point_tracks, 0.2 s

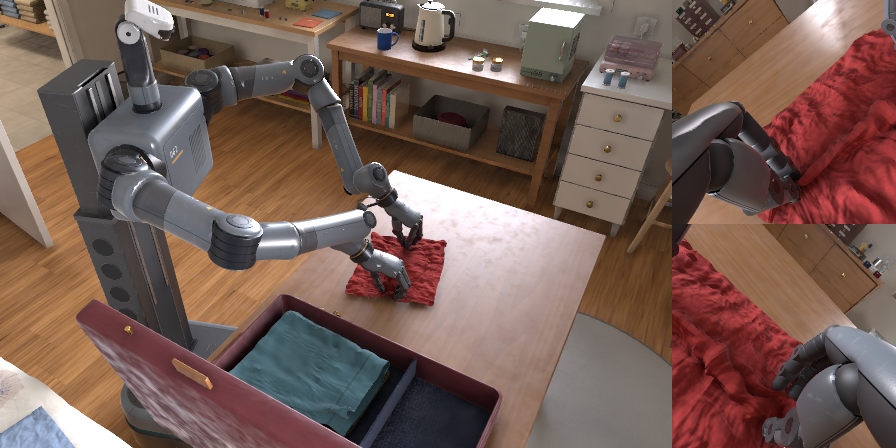R 140 165 1461, 11 79 60, 98 1 -20, 26, tips 16 26 124, 26 69 124, 6 67 125, -14 68 121. L 202 56 1600, 9 80 59, -91 -17 37, 0, tips 16 -38 125, 24 -51 125, 6 -50 125, -13 -47 121. Base. Camera 1054, -2 -79 -62
0: (386.3, 251.5, 1.389)
1: (380.1, 286.3, 1.466)
2: (397.7, 286.9, 1.457)
3: (0.016, 0.026, 0.124)
4: (0.026, 0.069, 0.124)
5: (0.006, 0.067, 0.125)
6: (-0.014, 0.068, 0.121)
10: (405.3, 208.3, 1.529)
11: (402.7, 242.1, 1.604)
12: (409.4, 243.4, 1.596)
13: (0.016, -0.038, 0.125)
14: (0.024, -0.051, 0.125)
15: (0.006, -0.050, 0.125)
16: (-0.013, -0.047, 0.121)
base: (0.000, 0.000, 0.000)

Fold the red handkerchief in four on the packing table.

0: (388.1, 252.4, 1.390)
1: (383.3, 287.2, 1.466)
2: (398.0, 287.8, 1.458)
3: (0.016, 0.029, 0.124)
4: (0.026, 0.065, 0.124)
5: (0.006, 0.062, 0.125)
6: (-0.014, 0.063, 0.121)
10: (405.5, 208.9, 1.531)
11: (402.8, 242.6, 1.605)
12: (409.6, 243.9, 1.598)
13: (0.019, -0.061, 0.116)
14: (0.023, -0.037, 0.120)
15: (0.006, -0.045, 0.122)
16: (-0.012, -0.047, 0.121)
